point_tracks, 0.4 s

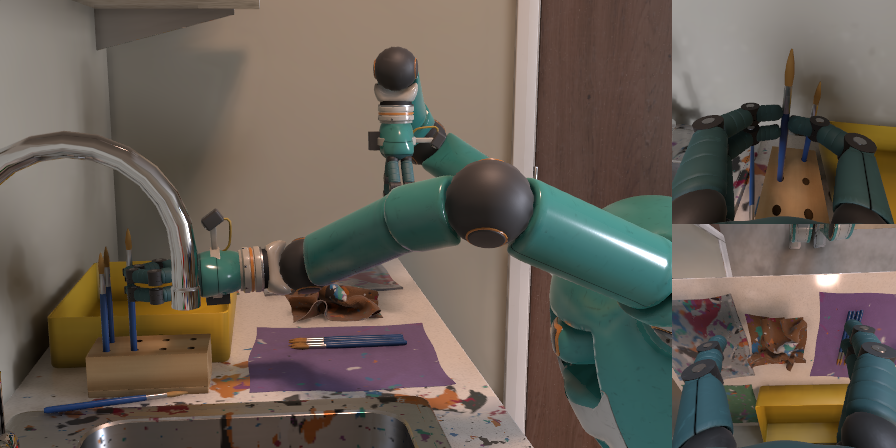R 102 -25 1407, 1 98 18, 11 18 -98, 126, tips 0 -75 146, 12 74 147, -12 74 147. L -270 71 1056, -98 7 -16, -17 -18 97, 5, tips 0 12 129, 12 -9 131, -12 -10 131. Base. Camera 412, -1 -98 -18
0: (394.9, 137.3, 1.385)
1: (387.6, 201.5, 1.478)
2: (403.1, 215.7, 1.335)
3: (0.000, -0.075, 0.146)
4: (0.012, 0.074, 0.147)
5: (-0.012, 0.074, 0.147)
10: (218.2, 271.2, 1.076)
11: (123.9, 276.2, 1.068)
12: (122.5, 280.9, 1.044)
13: (0.000, 0.012, 0.129)
14: (0.012, -0.009, 0.131)
15: (-0.012, -0.010, 0.131)
base: (0.000, 0.000, 0.000)

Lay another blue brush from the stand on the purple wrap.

0: (394.9, 137.3, 1.385)
1: (387.6, 201.5, 1.478)
2: (403.1, 215.6, 1.335)
10: (217.5, 247.9, 1.070)
11: (122.6, 253.2, 1.060)
12: (121.4, 256.6, 1.041)
13: (0.000, 0.010, 0.128)
14: (0.012, -0.007, 0.130)
15: (-0.012, -0.008, 0.130)
